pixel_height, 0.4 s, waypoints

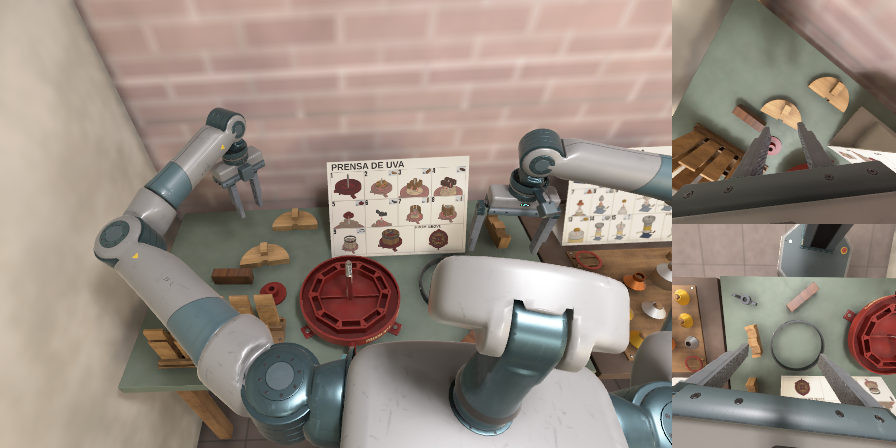R 357 675 574, 0 100 0, -99 0 12, 128. L -275 705 769, 0 100 0, 71 0 71, 50. Base. Camera 925, -3 71 70, 100 5 0

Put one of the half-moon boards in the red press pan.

R501245249500500500500 L252213193501601499500 B500500500
